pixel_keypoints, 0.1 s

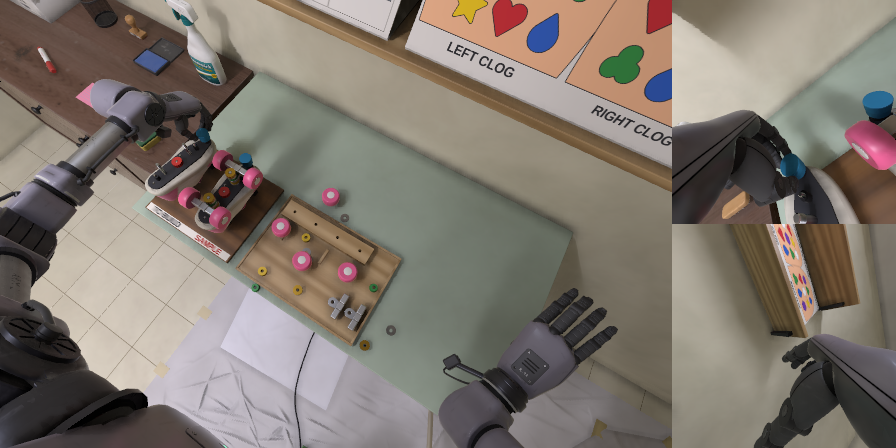R 369 165 547, 82 -18 54, 18 -82 -54, 96, tips 15 -12 123, 26 105 124, 5 106 125, -16 106 122, -40 102 103. L -351 -239 852, 0 37 93, -56 77 -30, 21, tips 15 -27 124, 22 -67 125, 5 -60 125, -12 -43 56, -28 -40 51. Base. Head 33 69. Camera 869, 0 -36 -93

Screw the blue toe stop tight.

R683689500i500500500m500500500r500500500 L345311498361368499369354498t500500499i500499500m500500499r500500500l500500500 B500500500 E499500
